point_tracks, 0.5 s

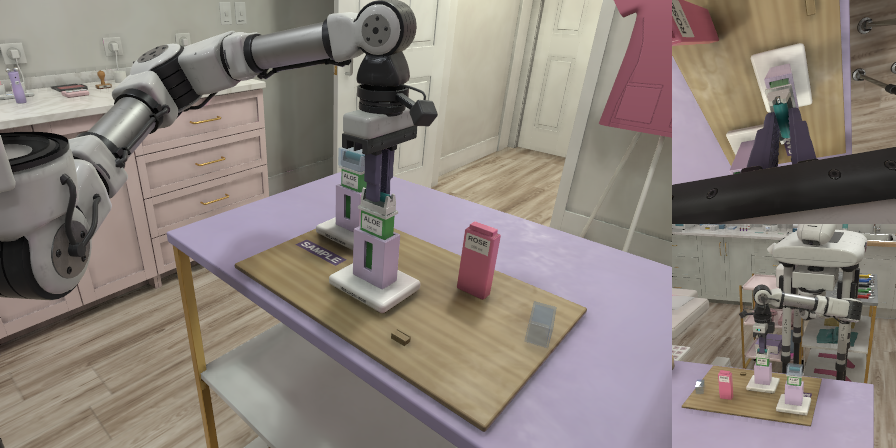R 63 -50 698, 0 89 45, -70 32 -64, 12. Camera 453, 1 -89 -45
0: (380.9, 108.7, 0.644)
1: (384.0, 186.7, 0.708)
2: (370.1, 192.6, 0.687)

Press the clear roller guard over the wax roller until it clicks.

0: (381.7, 102.5, 0.640)
1: (387.7, 180.3, 0.709)
2: (367.6, 188.6, 0.679)
